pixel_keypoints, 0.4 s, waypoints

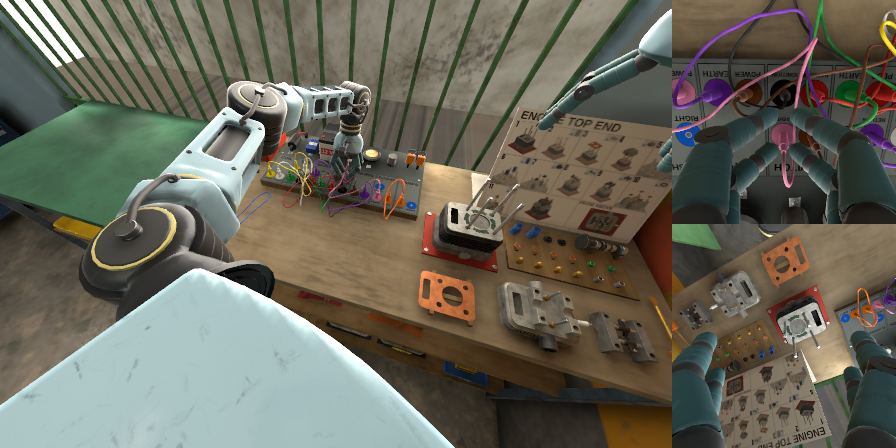R 354 -118 298, 0 59 81, -74 -55 40, 112, tips 19 -66 131, 19 66 131, -19 66 131, -19 -66 131. L 31 -168 745, -6 70 71, -96 -25 16, 9, tips 18 13 131, 19 -13 131, -19 -13 131, -19 13 131. Base. Head 43 54. Camera 1398, 0 -59 -81

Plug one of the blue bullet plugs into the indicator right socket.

R879179505834395504712336503 L502349437492409433504413429t500500500i500500500m500500500r500500500 B500500500 E498499
